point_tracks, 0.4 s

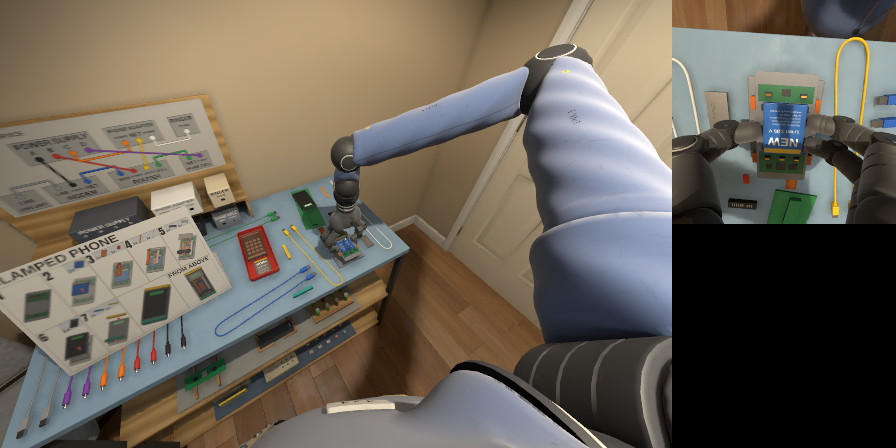R 31 72 833, 0 70 72, -87 36 -34, 52, tips 0 -38 161, 15 36 162, -15 36 162. Base. Head -15 45. Camera 694, 0 -70 -71
0: (344.3, 219.4, 0.747)
1: (351.5, 238.7, 0.845)
2: (335.0, 246.1, 0.821)
3: (0.000, -0.038, 0.161)
4: (0.015, 0.036, 0.162)
5: (-0.015, 0.036, 0.162)
base: (0.000, 0.000, 0.000)
head: (-0.254, 0.788)

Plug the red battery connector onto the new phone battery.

0: (343.9, 209.7, 0.744)
1: (351.1, 230.2, 0.842)
2: (334.8, 237.3, 0.818)
3: (0.000, -0.037, 0.161)
4: (0.015, 0.037, 0.163)
5: (-0.015, 0.037, 0.163)
